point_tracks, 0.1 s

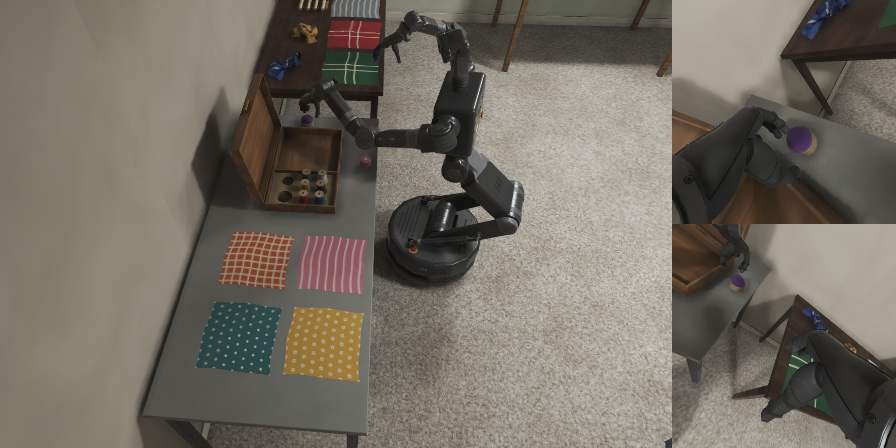R 251 -802 2283, 2 63 78, -99 -12 12, 96, tips 15 -12 123, 21 106 124, 4 106 125, -13 107 122, -28 104 102. L -121 -541 2268, 2 62 78, 79 47 -39, 54, tips 15 -12 124, 24 -81 126, 6 -82 125, -10 -40 66, -21 -39 60. Base. Camera 2336, -2 -62 -78
0: (388.1, 35.9, 2.190)
1: (398.3, 59.9, 2.276)
2: (374.6, 58.1, 2.290)
3: (0.015, -0.012, 0.123)
4: (0.021, 0.106, 0.124)
5: (0.004, 0.106, 0.125)
6: (-0.013, 0.107, 0.122)
7: (-0.028, 0.104, 0.102)
10: (308.6, 90.6, 2.174)
11: (316.1, 114.4, 2.253)
12: (304.3, 108.6, 2.282)
13: (0.015, -0.012, 0.124)
14: (0.024, -0.081, 0.126)
15: (0.006, -0.082, 0.125)
16: (-0.010, -0.040, 0.066)
17: (-0.021, -0.039, 0.060)
base: (0.000, 0.000, 0.000)

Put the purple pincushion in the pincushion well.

0: (388.2, 36.0, 2.190)
1: (398.1, 60.0, 2.277)
2: (374.5, 58.0, 2.290)
10: (308.2, 90.6, 2.176)
11: (317.2, 115.1, 2.252)
12: (302.5, 107.9, 2.288)
13: (0.015, -0.002, 0.124)
14: (0.024, -0.092, 0.126)
15: (0.006, -0.092, 0.125)
16: (-0.010, -0.040, 0.065)
17: (-0.021, -0.039, 0.059)
